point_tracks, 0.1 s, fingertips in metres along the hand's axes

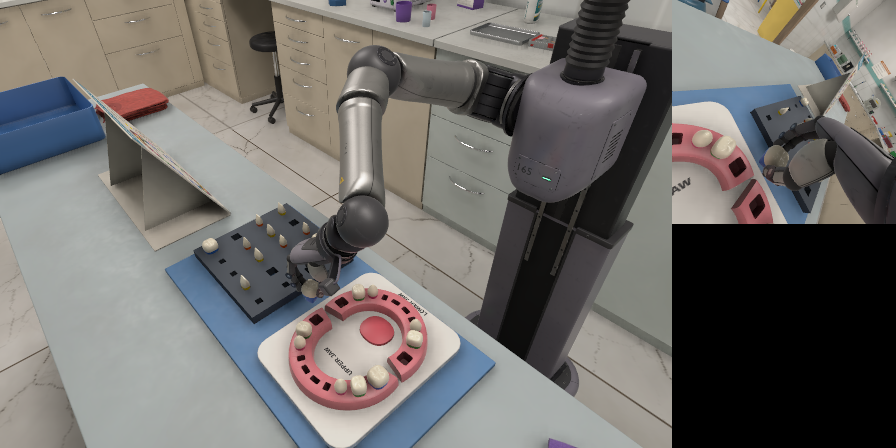R -44 107 737, 5 76 65, -84 -32 44, 24, tips 12 20 104, 20 56 105, 6 57 105, -9 36 47. Base. Camera 645, -5 -77 -64
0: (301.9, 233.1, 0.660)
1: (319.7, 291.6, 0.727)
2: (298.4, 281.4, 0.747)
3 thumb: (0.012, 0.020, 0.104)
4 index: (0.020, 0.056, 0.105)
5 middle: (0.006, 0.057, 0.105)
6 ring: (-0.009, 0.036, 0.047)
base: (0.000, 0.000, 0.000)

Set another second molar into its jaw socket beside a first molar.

0: (306.2, 246.2, 0.646)
1: (319.3, 303.8, 0.715)
2: (307.0, 294.6, 0.732)
3 thumb: (0.013, 0.032, 0.102)
4 index: (0.019, 0.050, 0.104)
5 middle: (0.005, 0.051, 0.103)
6 ring: (-0.009, 0.035, 0.048)
